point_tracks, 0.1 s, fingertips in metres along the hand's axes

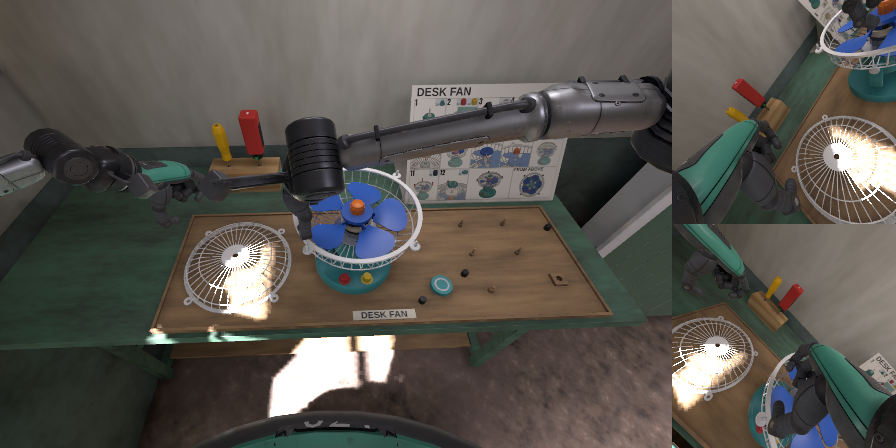R -61 -11 496, 0 64 77, -26 -74 62, 31, tips 16 16 108, 15 80 114, 6 43 74, -10 40 66, -21 39 60. L -286 -26 577, 0 65 76, -43 69 -58, 30, tips 16 -14 111, 16 -74 108, 6 -44 74, -10 -40 66, -21 -39 60. Base. Head 0 49. Camera 1426, 0 -64 -77
0: (290.3, 159.0, 0.404)
1: (301.6, 227.9, 0.480)
2: (296.1, 205.8, 0.512)
3 thumb: (0.016, 0.016, 0.108)
4 index: (0.015, 0.080, 0.114)
5 middle: (0.006, 0.043, 0.074)
6 ring: (-0.010, 0.040, 0.066)
7 little: (-0.021, 0.039, 0.060)
10: (161.4, 160.2, 0.485)
11: (179.6, 218.4, 0.562)
12: (198.1, 201.5, 0.591)
13 thumb: (0.016, -0.014, 0.111)
14 index: (0.016, -0.074, 0.108)
15 middle: (0.006, -0.044, 0.074)
16 ring: (-0.010, -0.040, 0.066)
17 little: (-0.021, -0.039, 0.060)
base: (0.000, 0.000, 0.000)
head: (0.000, 0.850)

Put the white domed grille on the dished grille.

0: (259.9, 182.7, 0.402)
1: (272.9, 245.4, 0.481)
2: (275.3, 227.3, 0.506)
3 thumb: (0.017, 0.025, 0.106)
4 index: (0.017, 0.071, 0.108)
6 ring: (-0.010, 0.040, 0.065)
10: (170.0, 168.9, 0.539)
11: (186.9, 218.6, 0.620)
12: (201.3, 207.0, 0.641)
13 thumb: (0.017, -0.024, 0.106)
14 index: (0.017, -0.070, 0.108)
15 middle: (0.006, -0.043, 0.074)
16 ring: (-0.010, -0.041, 0.066)
17 little: (-0.021, -0.039, 0.059)
head: (0.001, 0.849)
